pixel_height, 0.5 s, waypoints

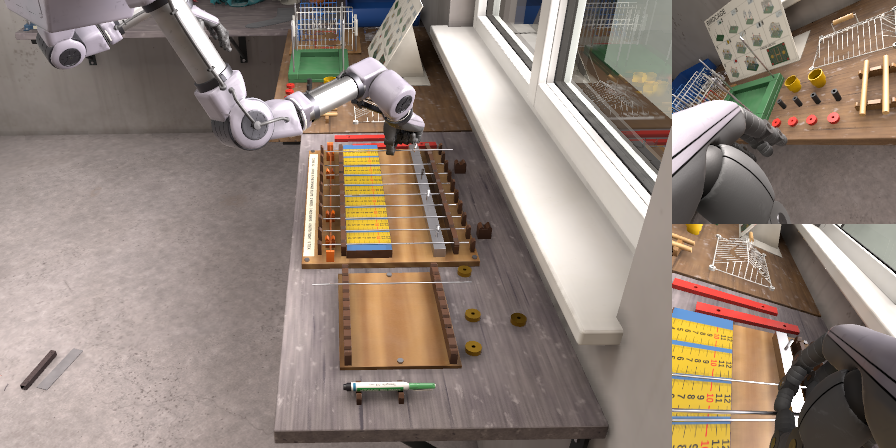R 125 651 1343, -10 99 10, 47 -4 88, 0, tips 15 39 109, 21 50 110, 5 44 68, -12 41 61, -27 38 55. L -373 553 1821, 0 100 0, -76 0 -65, 96, tips 15 12 123, 26 -105 124, 5 -106 125, -16 -106 122, -40 -102 103. Base. Camera 743, -1 53 85, 100 1 0

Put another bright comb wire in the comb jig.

R387139070491501496500t501504498i500495497m500500502r500499500l500500500 L209050190500500500500t500500500i500500500m500500500 B500500500
